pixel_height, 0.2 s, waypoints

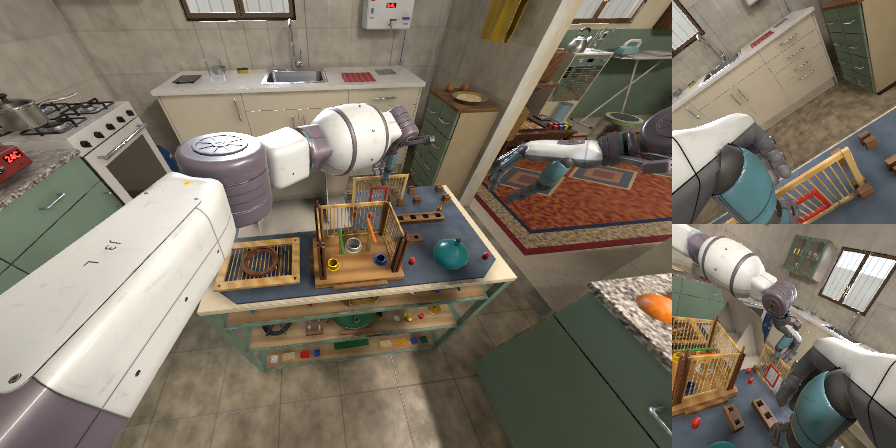R 428 346 459, -30 95 8, -65 -26 71, 26, tips 21 35 153, 30 81 155, 6 82 155. L 170 467 704, 0 100 0, 11 0 -99, 29, tips 21 -33 153, 30 -83 154, 6 -83 154. Base. Head -14 46. Camera 628, 0 72 70, 100 0 0

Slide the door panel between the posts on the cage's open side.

R504189282t500500500i500500499m500499500 L381175161500500500490t500494500i500504500m500505500 B500500500
